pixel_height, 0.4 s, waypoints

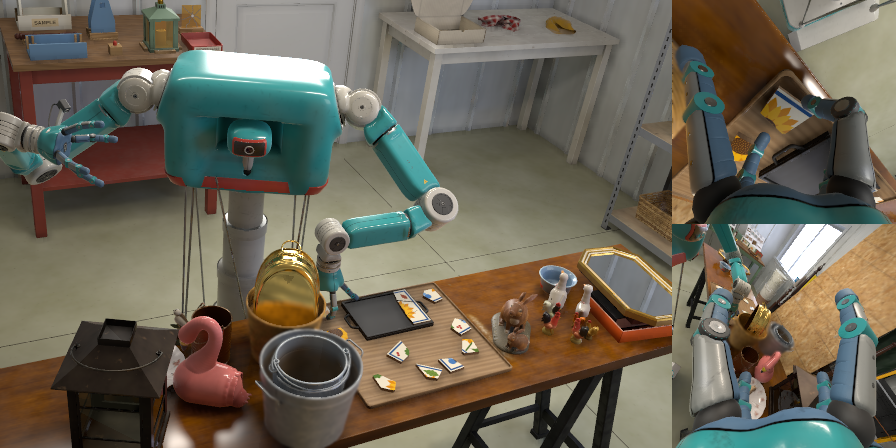R -424 776 1486, 99 7 -15, -16 5 -99, 126, tips 0 -73 123, 72 0 123, 0 72 123, -72 0 123. L 99 1182 1554, 0 100 0, -46 0 89, 54, tips 0 34 123, 92 0 112, 0 -33 123, -93 0 111. Base. Camera 1215, 6 51 86, 99 -11 0

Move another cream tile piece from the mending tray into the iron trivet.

R098154438 L321310024501500500500t500499501i503500497m500500500r497500497 B500500500
